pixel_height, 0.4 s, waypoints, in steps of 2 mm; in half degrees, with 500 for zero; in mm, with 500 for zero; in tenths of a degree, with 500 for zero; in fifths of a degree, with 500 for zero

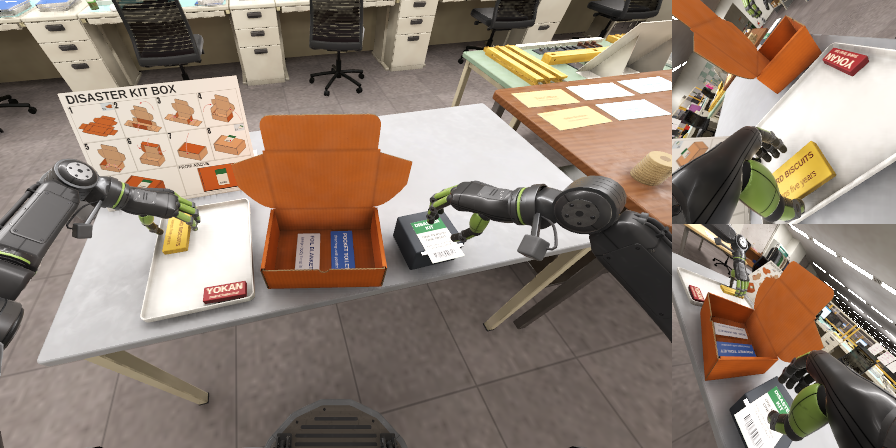R 218 434 354, -19 97 18, -71 -26 66, 40, tips 16 19 124, 21 74 125, 4 74 125, -12 74 122, -28 77 109. L -401 551 446, -3 99 17, -97 1 -23, 68, tips 15 -5 124, 21 -88 126, 4 -88 125, -13 -88 122, -27 -87 110. Base. Head 0 50. Camera 1363, 0 77 64, 100 0 0

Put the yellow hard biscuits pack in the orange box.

R444226465500500500499t501500500i501500500m500499500r500499500l500500500 L178230400500500500499t500500500i500500500m500500500r500500500l500497499 B500500500 E501500
